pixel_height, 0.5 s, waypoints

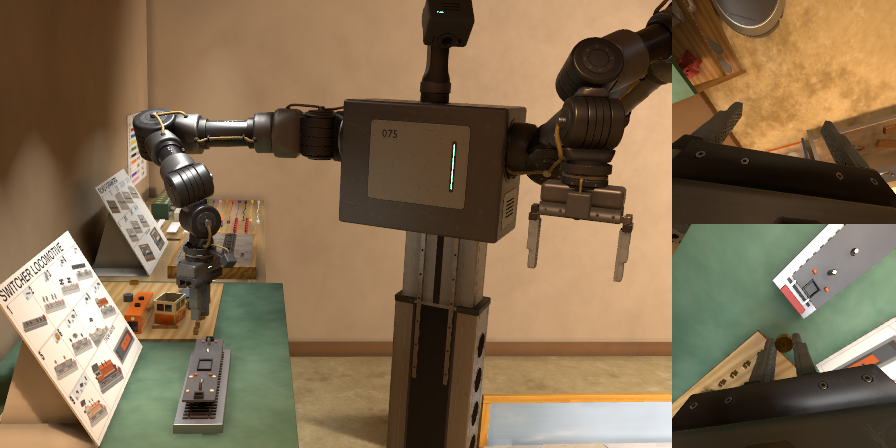R -276 515 1439, 0 100 0, -37 0 -93, 23. L 361 256 981, 0 100 0, 89 0 -45, 110. Base. Camera 605, 1 21 98, 100 -4 0

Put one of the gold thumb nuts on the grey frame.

R196339104499445500489 L574265349 B500500500
